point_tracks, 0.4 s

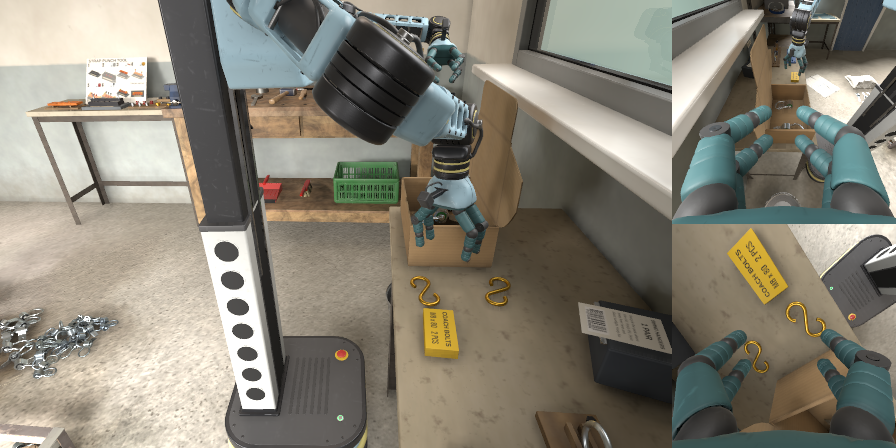R 209 36 730, 7 91 41, -72 -24 65, 77, tips 18 -47 131, 19 46 131, -19 47 131, -19 -46 131. L 303 -418 1078, -6 81 -58, -100 -1 9, 25, tips 18 21 132, 19 -21 131, -19 -20 131, -19 21 131. Base. Camera 1327, -4 -87 -49
0: (449.4, 181.3, 0.681)
1: (470.7, 249.6, 0.698)
2: (423.9, 235.6, 0.762)
3: (0.018, -0.047, 0.131)
4: (0.019, 0.046, 0.131)
5: (-0.019, 0.047, 0.131)
6: (-0.019, -0.046, 0.131)
10: (439.8, 48.3, 1.148)
11: (435.8, 72.4, 1.080)
12: (452.4, 72.0, 1.076)
13: (0.018, 0.021, 0.132)
14: (0.019, -0.021, 0.131)
15: (-0.019, -0.020, 0.131)
16: (-0.019, 0.021, 0.131)
base: (0.000, 0.000, 0.000)

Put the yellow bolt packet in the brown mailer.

0: (449.9, 217.2, 0.632)
1: (473.0, 282.9, 0.670)
2: (416.7, 273.0, 0.705)
3: (0.019, -0.047, 0.131)
4: (0.019, 0.047, 0.131)
6: (-0.019, -0.047, 0.131)
10: (439.8, 48.3, 1.148)
11: (435.8, 72.5, 1.080)
12: (452.4, 72.0, 1.076)
14: (0.019, -0.021, 0.132)
15: (-0.019, -0.021, 0.131)
